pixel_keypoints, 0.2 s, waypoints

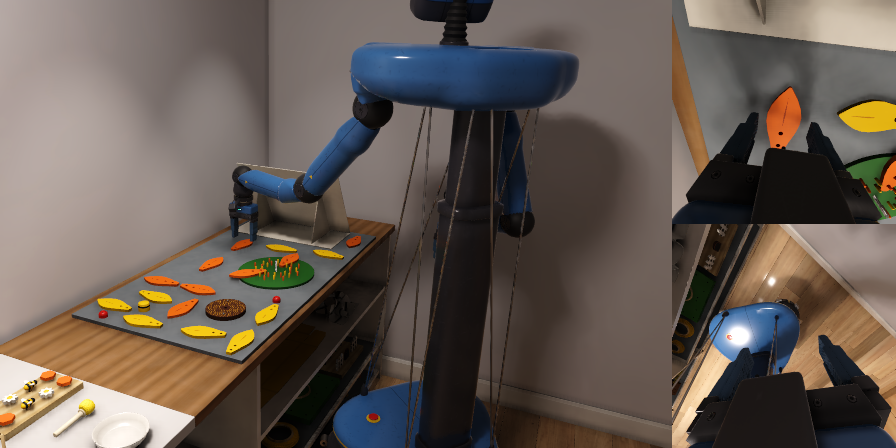R 409 109 2105, -4 95 32, 91 -10 40, 94. L -336 42 2124, -3 94 33, 89 18 -42, 70. Base. Camera 1527, 4 -95 -32

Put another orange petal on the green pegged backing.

L407470501418520501398513501 B500500500
